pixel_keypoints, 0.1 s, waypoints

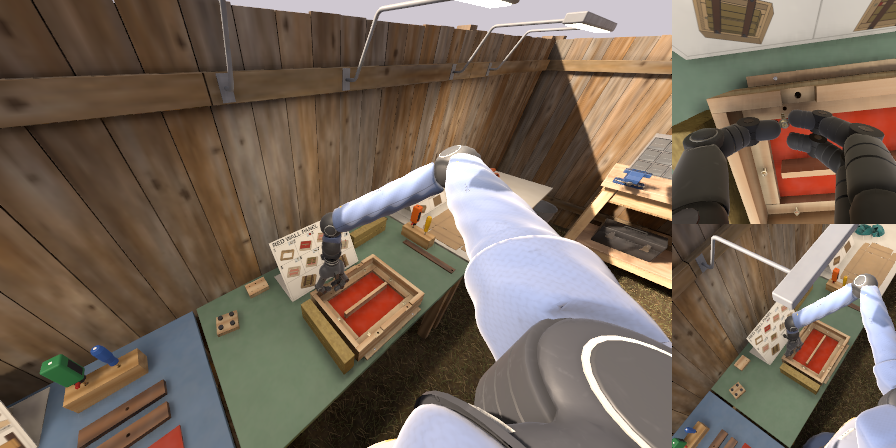R -19 294 1015, -1 80 60, 88 -28 38, 7, tips 0 -15 158, 15 14 160, -15 14 160. Base. Camera 928, 0 -80 -60

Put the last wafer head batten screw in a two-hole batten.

R497573513494599515496597510t500501500i500500500m500500500 B500500500
